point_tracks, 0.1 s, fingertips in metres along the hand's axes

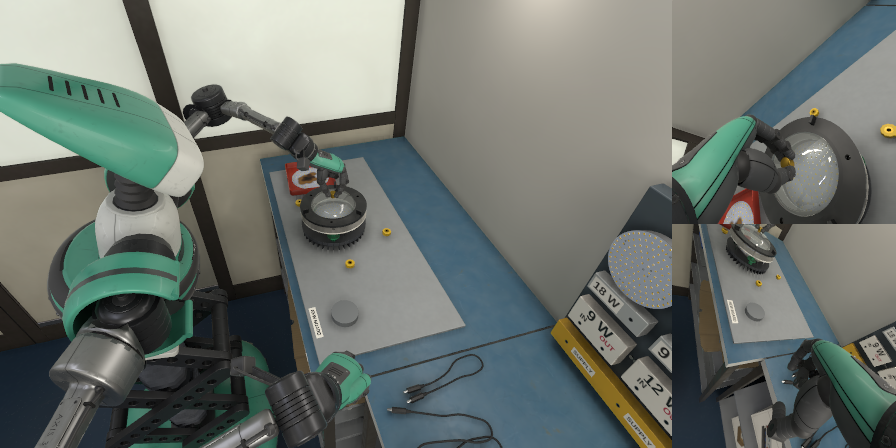R -3 289 650, 2 74 67, 50 -59 64, 30, tips 16 16 107, 16 78 107, 6 43 74, -10 40 66, -21 39 60. L -10 -88 1082, 3 72 69, -97 19 -17, 8, tips 14 -36 125, 24 -56 125, 7 -61 126, -10 -43 56, -22 -41 51. Base. Camera 1605, -1 -74 -67
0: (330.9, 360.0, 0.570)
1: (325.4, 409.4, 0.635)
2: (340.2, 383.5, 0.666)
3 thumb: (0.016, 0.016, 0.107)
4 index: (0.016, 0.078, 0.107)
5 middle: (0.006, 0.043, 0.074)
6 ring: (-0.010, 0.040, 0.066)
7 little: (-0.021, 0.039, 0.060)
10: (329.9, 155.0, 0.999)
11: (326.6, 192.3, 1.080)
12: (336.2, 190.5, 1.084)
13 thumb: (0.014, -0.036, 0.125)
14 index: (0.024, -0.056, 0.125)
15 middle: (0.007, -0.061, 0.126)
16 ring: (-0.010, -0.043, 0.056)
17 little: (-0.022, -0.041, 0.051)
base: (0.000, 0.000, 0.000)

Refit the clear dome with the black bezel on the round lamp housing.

0: (330.7, 360.1, 0.570)
1: (325.2, 409.6, 0.634)
2: (340.1, 383.5, 0.666)
3 thumb: (0.016, 0.015, 0.108)
4 index: (0.016, 0.079, 0.108)
10: (331.2, 156.0, 0.998)
11: (328.2, 192.3, 1.081)
12: (335.1, 190.8, 1.086)
13 thumb: (0.015, -0.055, 0.118)
14 index: (0.022, -0.048, 0.122)
15 middle: (0.006, -0.047, 0.119)
17 little: (-0.021, -0.041, 0.051)
